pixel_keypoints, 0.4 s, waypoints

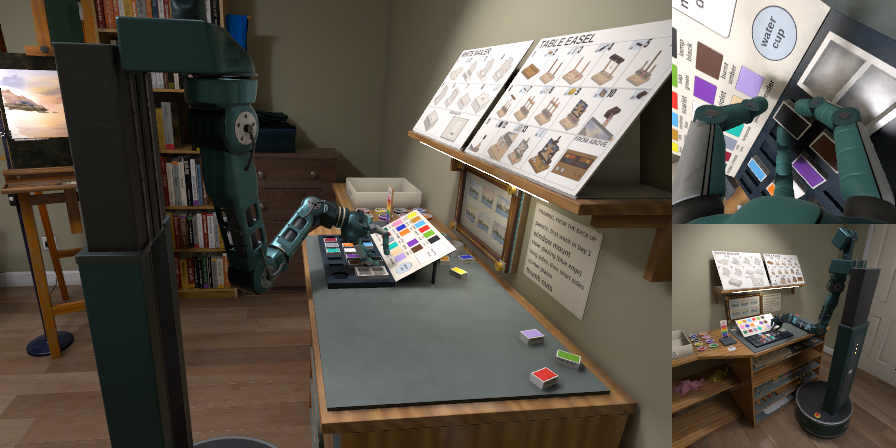R 120 95 1233, 56 74 37, -82 56 14, 34, tips 0 -30 152, 20 11 152, -20 12 153. Base. Camera 1361, 3 -95 -32

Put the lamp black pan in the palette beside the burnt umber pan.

R518502503545544502534554499t500500500i494496497m503498499 B500500500
